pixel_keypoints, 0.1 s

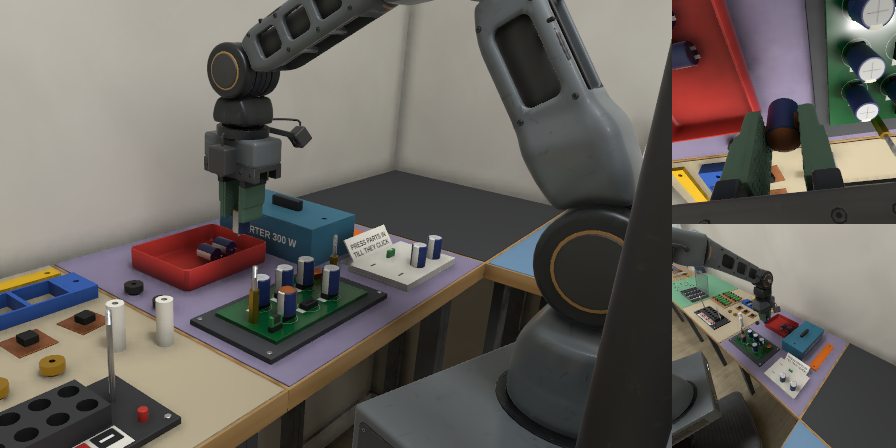R -131 -21 840, -7 94 32, 80 24 -54, 23. Base. Camera 378, 7 -95 -32

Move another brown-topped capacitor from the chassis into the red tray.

R378350538372471529383476544 B500500500
